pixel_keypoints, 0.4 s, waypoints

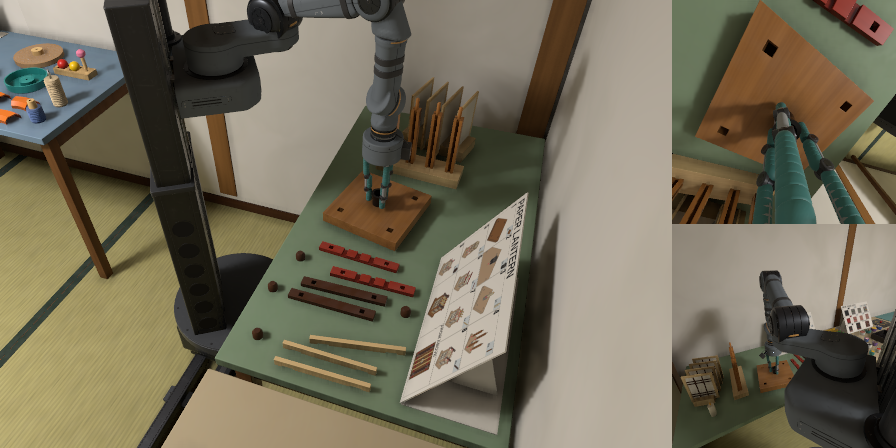R 116 -72 1445, 0 74 68, -70 48 -53, 38. Base. Camera 999, 0 -73 -69

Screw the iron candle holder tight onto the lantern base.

R546404504553459492534455517 B500500500
